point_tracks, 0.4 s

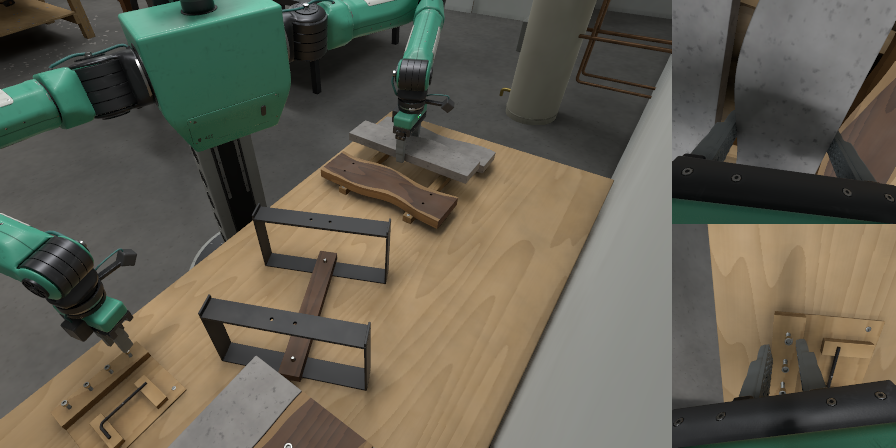R -397 213 751, 6 72 69, 92 22 -31, 26. L 197 -207 1132, 5 72 70, -51 62 -60, 88. Base. Camera 1471, -5 -72 -69
0: (85.2, 301.7, 0.668)
1: (107.1, 336.5, 0.758)
2: (126.4, 344.4, 0.744)
10: (410.1, 107.7, 1.049)
11: (398.5, 157.9, 1.100)
12: (414.5, 137.8, 1.165)
base: (0.000, 0.000, 0.000)

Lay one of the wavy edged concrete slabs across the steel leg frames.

0: (85.2, 302.0, 0.668)
1: (107.1, 336.8, 0.758)
2: (126.4, 344.7, 0.744)
10: (409.8, 104.5, 1.043)
11: (399.4, 154.3, 1.097)
12: (414.0, 136.1, 1.156)
